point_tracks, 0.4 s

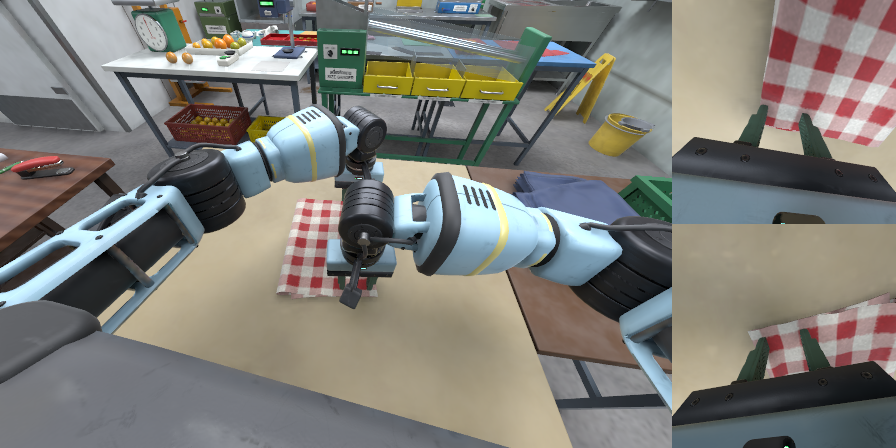R 41 121 457, 0 64 77, -100 -2 1, 44. L 53 -54 605, -1 64 77, -100 -5 3, 44. Base. Camera 443, 0 -64 -76
0: (360.2, 249.9, 0.365)
1: (370.7, 282.6, 0.457)
2: (339.2, 281.8, 0.458)
10: (358.3, 165.7, 0.513)
11: (342.5, 202.4, 0.606)
12: (366.4, 203.5, 0.604)
base: (0.000, 0.000, 0.000)

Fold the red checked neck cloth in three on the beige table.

0: (359.9, 251.4, 0.368)
1: (368.5, 283.4, 0.460)
2: (341.1, 282.8, 0.461)
10: (357.7, 167.7, 0.517)
11: (343.6, 203.9, 0.610)
12: (364.4, 204.8, 0.608)
